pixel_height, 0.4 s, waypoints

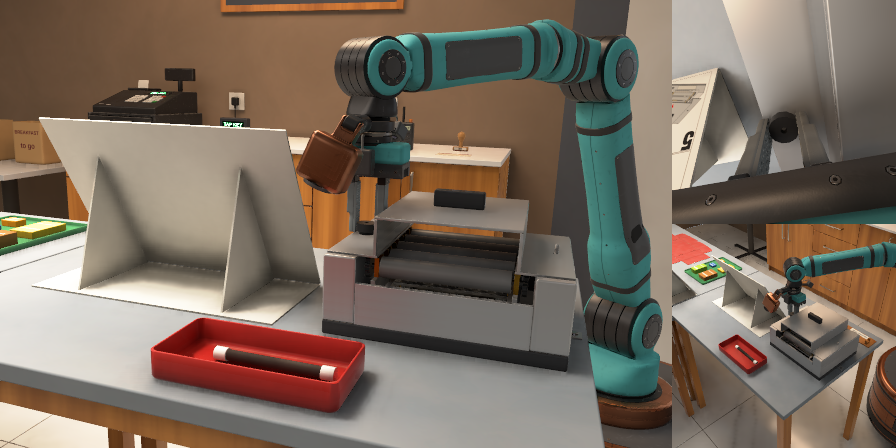R 50 188 873, 0 100 0, 94 0 -34, 27. Camera 296, 1 21 98, 100 -3 0

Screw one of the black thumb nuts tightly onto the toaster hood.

R365223108499542500512
